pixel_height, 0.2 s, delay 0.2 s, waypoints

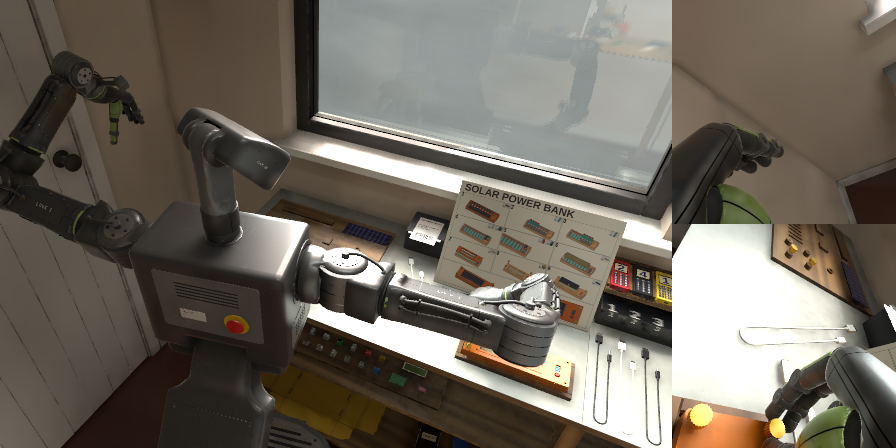R 377 960 820, -3 100 1, -69 -3 72, 11, tips 15 34 125, 24 61 126, 6 59 126, -10 40 66, -22 40 59. L -529 611 1158, 0 100 0, -24 0 -97, 96, tips 15 12 123, 21 -106 124, 4 -106 125, -13 -107 122, -28 -104 102. Base. Camera 1006, 2 62 79, 100 -3 0

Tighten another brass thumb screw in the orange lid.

R475324046500503500501t500497500i500500499m500494500l500500500 L126129395 B500500500
